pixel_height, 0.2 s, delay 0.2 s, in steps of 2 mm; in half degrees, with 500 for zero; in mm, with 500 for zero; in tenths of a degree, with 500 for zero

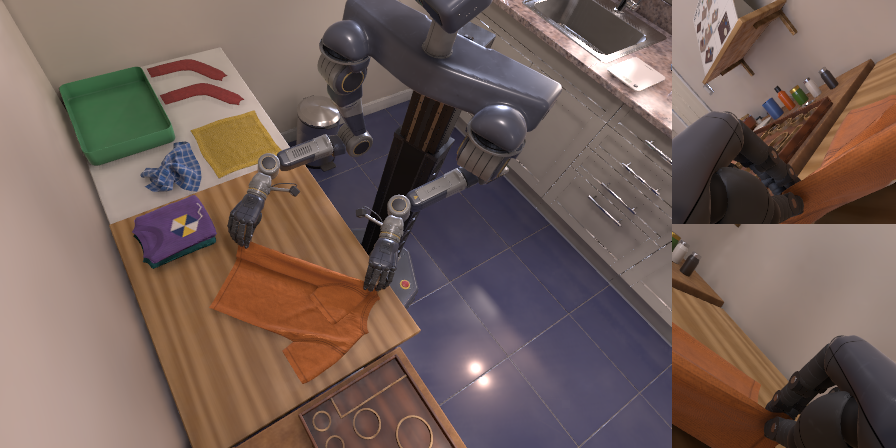R -160 1062 608, -18 81 -55, -25 -58 -77, 0, tips 15 38 125, 21 51 126, 6 50 126, -12 47 122, -27 49 109. L 199 1060 490, -18 81 -55, 26 58 77, 0, tips 15 -38 125, 21 -53 126, 6 -53 127, -12 -47 122, -27 -49 109. Base. Camera 1945, 8 84 54, 100 -10 0

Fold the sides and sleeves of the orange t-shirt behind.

R246241439500500500500t504536482i497478490m499489494r500501500l500500500 L368282440499500500499t505463481i498522489m500512494r500499500l500500500
